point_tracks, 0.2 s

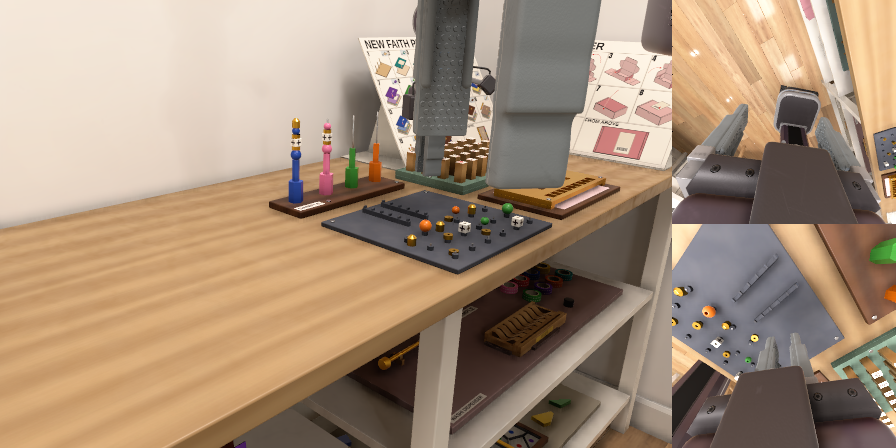R 149 -93 966, -3 94 33, -29 -33 90, 19. L 65 -43 274, -2 94 33, -15 -33 93, 94. Base. Camera 303, 3 -94 -33
0: (433.2, 90.0, 0.926)
1: (432.3, 168.3, 0.949)
2: (421.9, 162.5, 0.984)
10: (506.5, -174.4, 0.235)
11: (437.3, 110.3, 0.327)
12: (532.6, 157.9, 0.221)
base: (0.000, 0.000, 0.000)

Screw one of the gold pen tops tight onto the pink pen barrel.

0: (453.5, 100.8, 0.919)
1: (453.9, 179.3, 0.943)
2: (439.4, 173.3, 0.976)
10: (506.8, -174.4, 0.234)
11: (437.2, 110.1, 0.327)
12: (532.4, 158.0, 0.221)
